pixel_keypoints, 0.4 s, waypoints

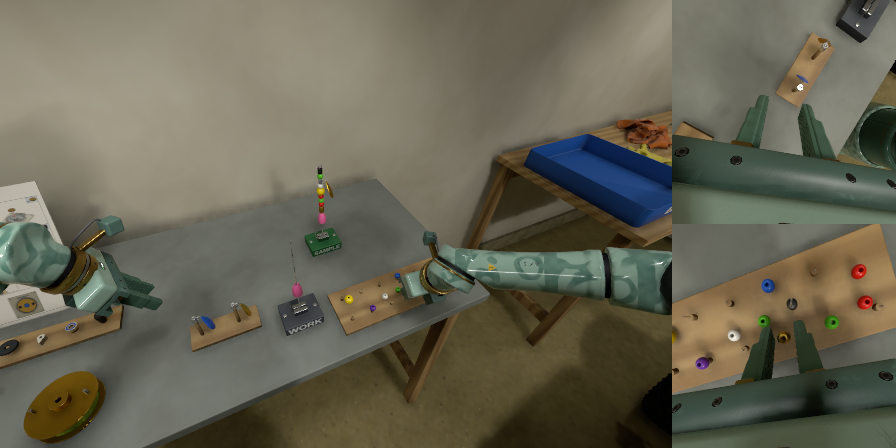R 182 158 710, -15 39 91, 96 -19 23, 23. L -345 132 544, 33 46 82, 68 48 -55, 35. Base. Camera 1464, 0 -75 -66

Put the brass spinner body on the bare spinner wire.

R596582503 L246574500 B500500500
